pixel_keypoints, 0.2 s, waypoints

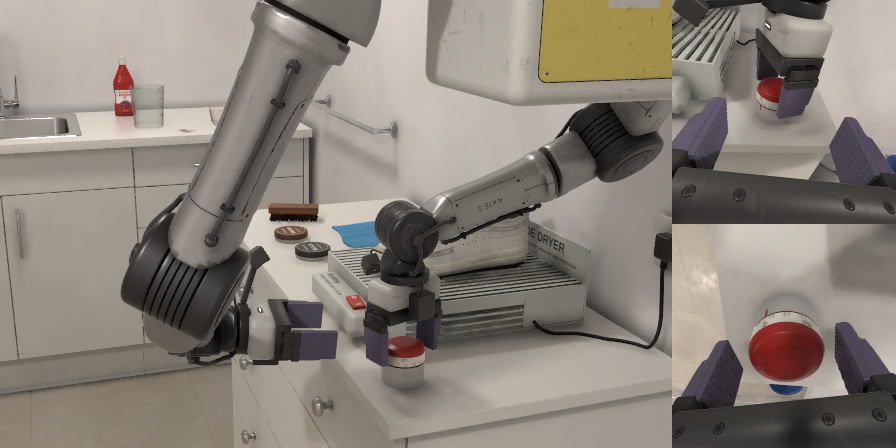R 96 175 1208, -1 96 28, 80 -16 58, 85. L -22 147 1169, 97 4 22, 20 27 -94, 94. Camera 562, 1 -96 -28

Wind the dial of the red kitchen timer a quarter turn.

R567562500545689508584670493 L399654500492680500477632500
